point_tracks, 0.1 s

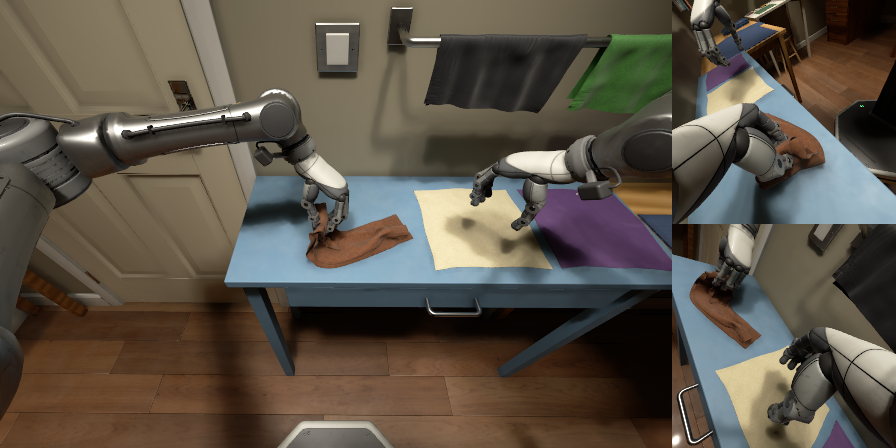R 302 -25 528, 0 66 75, -54 -63 56, 64, tips 12 11 134, 25 91 135, 6 92 136, -11 91 131. L -33 0 595, -18 77 61, -97 -22 -1, 3, tips 18 -46 132, 25 -65 136, 7 -65 135, -11 -60 131. Base. Head 0 48. Camera 1330, 0 -67 -75
0: (529.1, 156.0, 0.438)
1: (516.6, 224.0, 0.505)
2: (477.8, 196.8, 0.552)
3: (0.012, 0.011, 0.134)
4: (0.025, 0.091, 0.135)
5: (0.006, 0.092, 0.136)
6: (-0.011, 0.091, 0.131)
10: (328.7, 173.0, 0.522)
11: (313.8, 221.8, 0.595)
12: (324.5, 224.3, 0.595)
13: (0.018, -0.046, 0.132)
14: (0.025, -0.065, 0.136)
15: (0.007, -0.065, 0.135)
16: (-0.011, -0.060, 0.131)
base: (0.000, 0.000, 0.000)
head: (-0.001, 0.837)

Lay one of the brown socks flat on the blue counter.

0: (529.2, 156.1, 0.438)
1: (516.7, 224.0, 0.505)
2: (477.9, 196.8, 0.552)
3: (0.013, 0.011, 0.134)
4: (0.025, 0.092, 0.135)
5: (0.006, 0.092, 0.135)
6: (-0.011, 0.092, 0.131)
10: (333.5, 172.6, 0.520)
11: (317.0, 221.6, 0.592)
12: (326.3, 223.7, 0.593)
13: (0.022, -0.077, 0.116)
14: (0.022, -0.044, 0.126)
15: (0.006, -0.053, 0.131)
16: (-0.011, -0.058, 0.131)
